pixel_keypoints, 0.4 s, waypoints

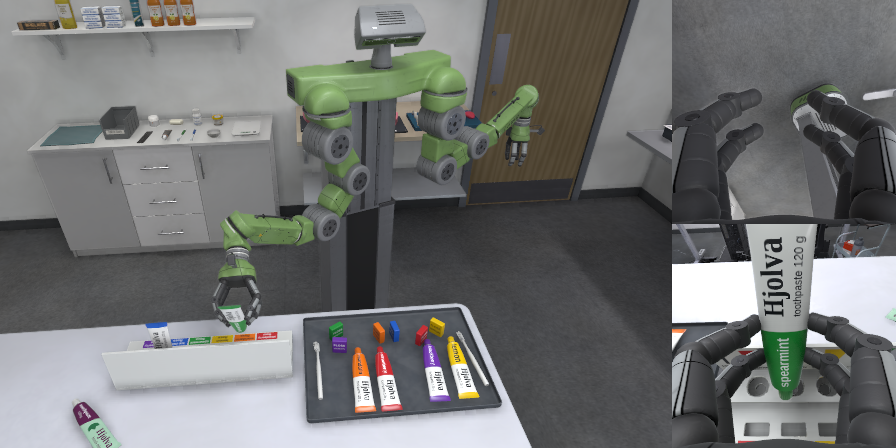R -240 230 1141, 10 87 -48, -100 8 -6, 36, tips 18 -25 146, 18 26 146, -18 25 146, -18 -24 146. L 708 -256 1868, 1 84 54, -10 54 -83, 40, tips 18 28 147, 18 -28 147, -18 -28 146, -18 28 147. Base. Camera 1005, -1 -84 -55

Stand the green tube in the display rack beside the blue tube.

R361610558362659526346661527t500513496i500480494m500484495r500516495 L681360499677409497673397502t500500500i500500500m500500500r500500500
